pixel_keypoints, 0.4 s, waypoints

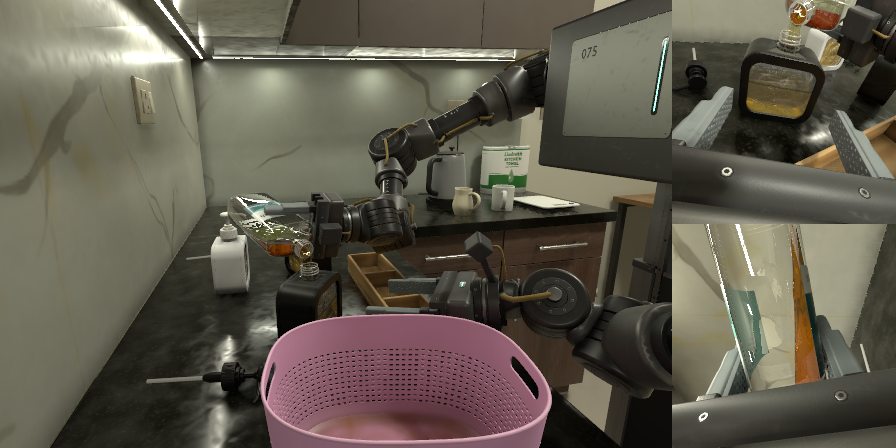R -111 7 646, -94 4 -34, -11 91 41, 54. L 73 108 547, -90 5 44, 41 -23 88, 90. Camera 331, -3 -97 -25

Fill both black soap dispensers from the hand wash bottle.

R500501501434482508434533498 L637615500
